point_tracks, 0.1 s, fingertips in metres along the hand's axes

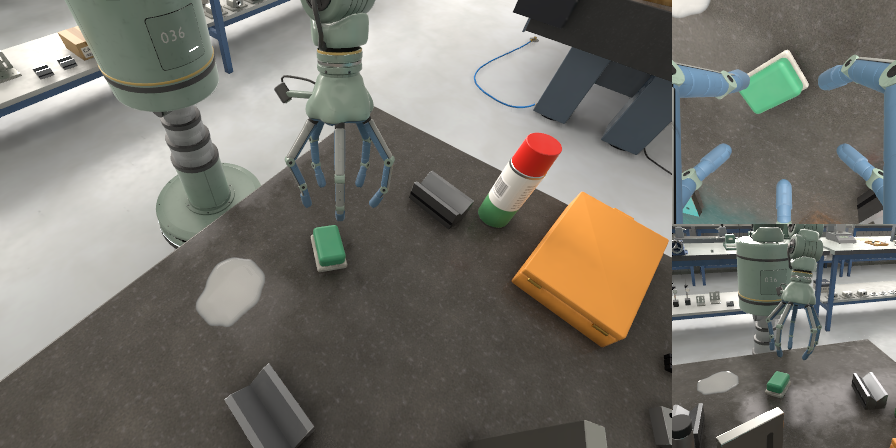R 8 -48 570, 1 80 60, 96 -19 23, 100, tips 0 -56 192, 53 -17 191, 33 45 191, -33 45 191, -53 -17 191. Camera 550, 6 -59 -80
0: (339.0, 125.4, 0.498)
1: (304.9, 200.4, 0.556)
2: (372.4, 188.6, 0.583)
3 thumb: (0.000, -0.056, 0.192)
4 index: (0.053, -0.017, 0.191)
5 middle: (0.033, 0.045, 0.191)
6 ring: (-0.033, 0.045, 0.191)
7 little: (-0.053, -0.017, 0.191)

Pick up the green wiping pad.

0: (331.6, 144.1, 0.500)
1: (298.5, 216.9, 0.559)
2: (367.1, 206.4, 0.581)
4 index: (0.053, -0.018, 0.191)
7 little: (-0.053, -0.018, 0.191)
